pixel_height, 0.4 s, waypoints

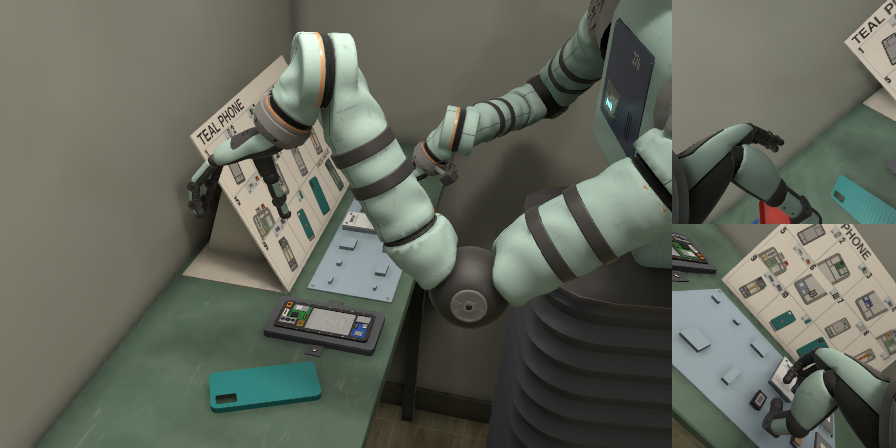R 116 646 1126, 0 100 1, -96 0 27, 13, tips 15 21 91, 15 57 92, 6 36 63. L -105 411 729, 0 100 0, 99 0 -11, 81, tips 13 10 103, 18 -89 104, 3 -90 105. Base. Camera 695, 1 51 86, 100 -1 0

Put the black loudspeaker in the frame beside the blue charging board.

R394233010499499500501t500500500i500500501m500500500 L242207284 B500500500
